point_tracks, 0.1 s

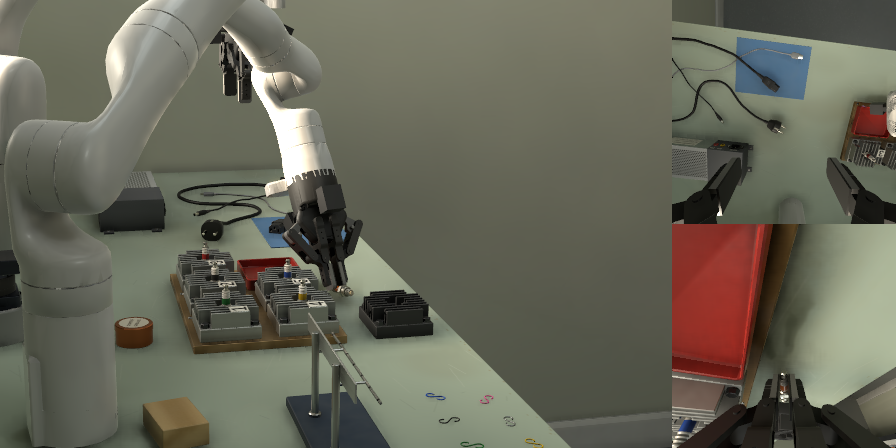R -4 71 1647, 23 96 -17, 86 -11 50, 9. L -166 -222 1880, -1 97 25, 35 24 -91, 85. Camera 511, 1 -97 -25
0: (313.6, 193.3, 1.667)
1: (323.5, 272.5, 1.639)
2: (340.4, 269.8, 1.654)
10: (235.6, 18.5, 1.851)
11: (244.9, 95.1, 1.832)
12: (228.1, 87.1, 1.928)

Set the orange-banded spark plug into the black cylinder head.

0: (319.4, 175.4, 1.645)
1: (329.1, 256.4, 1.629)
2: (340.7, 254.6, 1.639)
10: (235.6, 18.4, 1.851)
11: (244.9, 95.1, 1.832)
12: (228.1, 87.0, 1.928)
